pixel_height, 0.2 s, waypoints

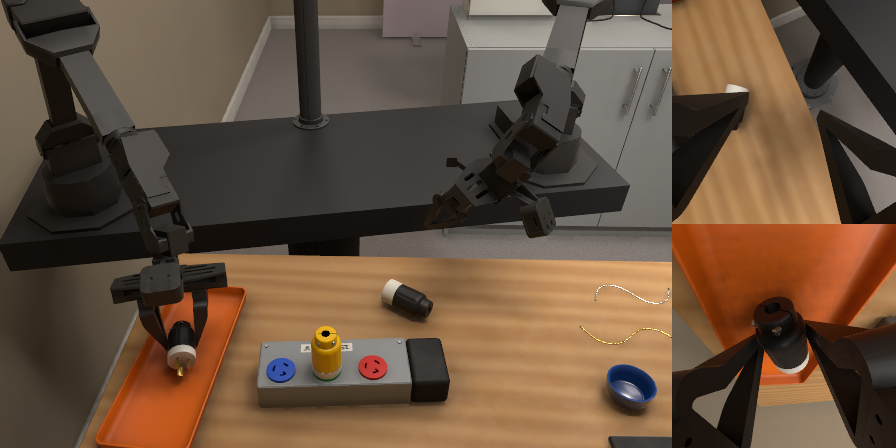R -227 611 540, 7 93 -36, 97 1 22, 37. L 158 523 709, -50 84 21, 61 17 77, 66. Camera 644, -1 60 80, 100 1 0

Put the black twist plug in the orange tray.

R182345025500500500496 L442216121
